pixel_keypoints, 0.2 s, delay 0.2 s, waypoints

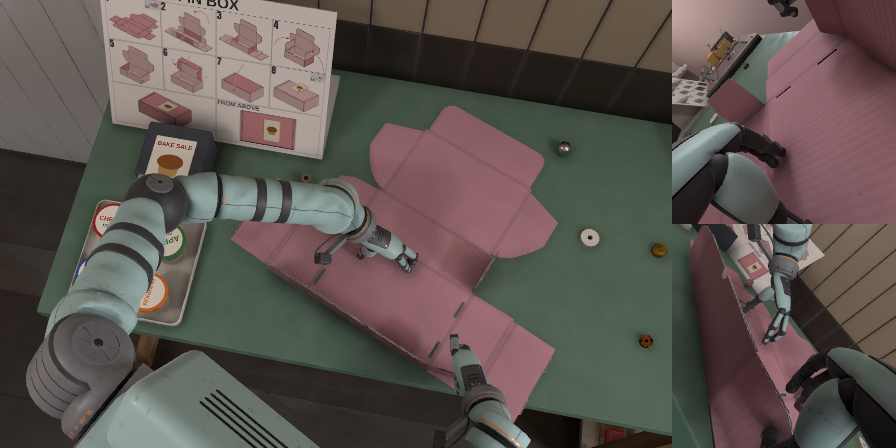R 200 235 1291, -4 11 99, -13 -99 11, 23, tips 14 14 91, 13 64 92, 5 37 63. L 88 67 1406, 1 37 93, -97 -22 10, 75, tips 12 4 105, 18 -85 106, 3 -81 105. Base. Camera 1347, 0 -37 -93

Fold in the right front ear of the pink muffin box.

R630673505615686505607654504t500501500i500499499m500500500 L547522510518548510571566509t501501500i500501500m500496501 B500500499
